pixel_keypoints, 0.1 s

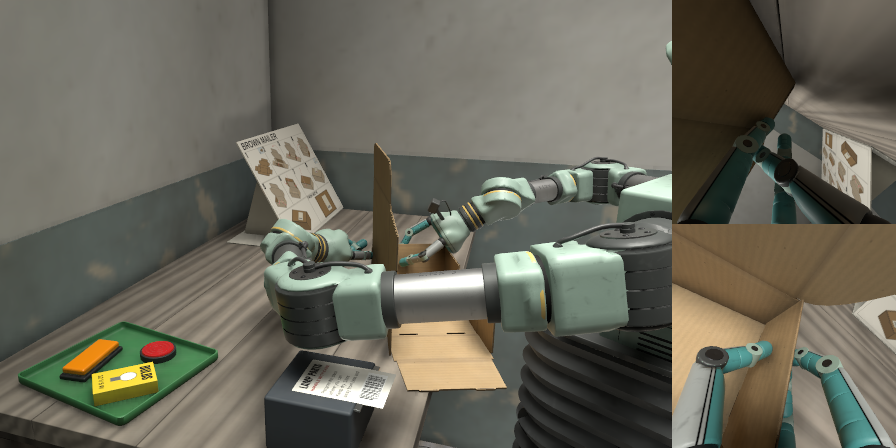R 145 73 1189, -83 53 18, 2 -29 96, 10, tips 0 -23 143, 2 4 143, -9 6 141. L 44 68 1158, 54 13 83, -54 81 23, 31, tips 0 -33 130, 13 -14 155, -15 -8 156. Base. Camera 1286, 0 -96 -29

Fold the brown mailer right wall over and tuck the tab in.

R613507500566553502564548497t500514495i482485486m515491491 L489539501513563501528530500t500500500i505497501m500500500 B500500500
